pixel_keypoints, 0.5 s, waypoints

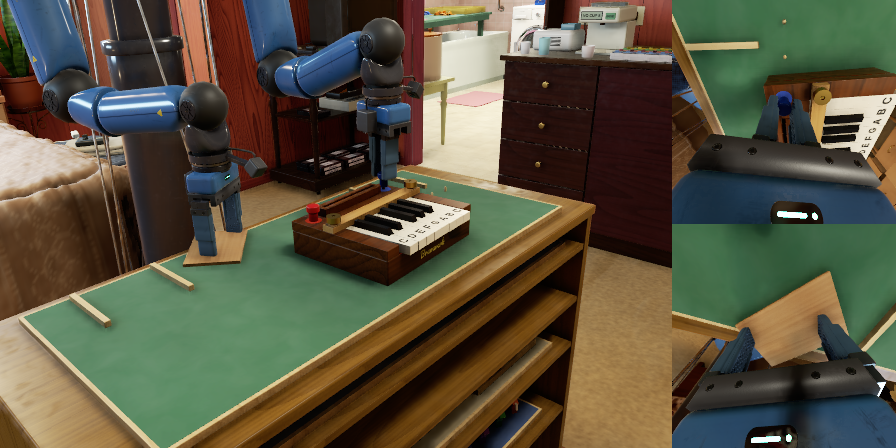R -196 21 1004, 5 92 38, -27 38 -89, 89. L 87 -96 1058, 5 92 38, 55 29 -78, 19. Base. Camera 423, -5 -92 -38

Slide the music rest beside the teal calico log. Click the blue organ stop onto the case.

R377420503400502504370541500 L546338508550438515543433501 B500500500
